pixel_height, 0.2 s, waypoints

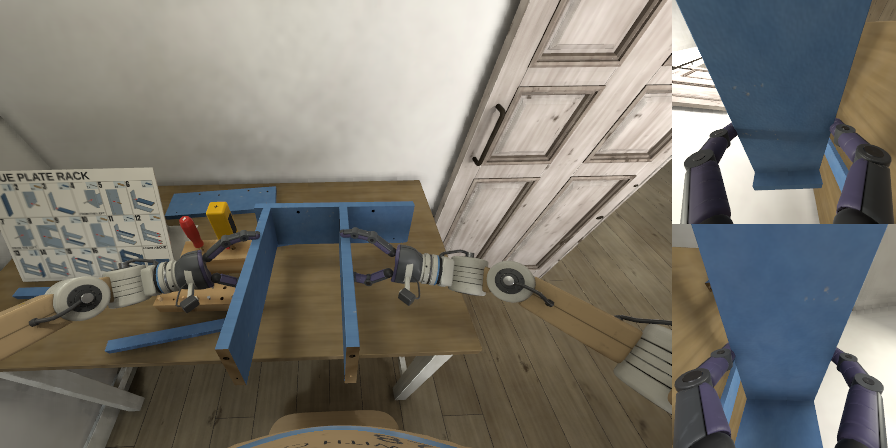R 23 465 324, -97 4 22, 0 -98 18, 103, tips 0 -61 146, 0 58 147. L -160 466 318, 95 5 30, 0 98 -18, 103, tips 0 60 146, 0 -59 147. Base. Camera 674, 0 75 66, 100 0 0

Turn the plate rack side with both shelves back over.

R346259200467500498485t500548495i500435484 L257262199466500499485t500453494i500565485 B500500500
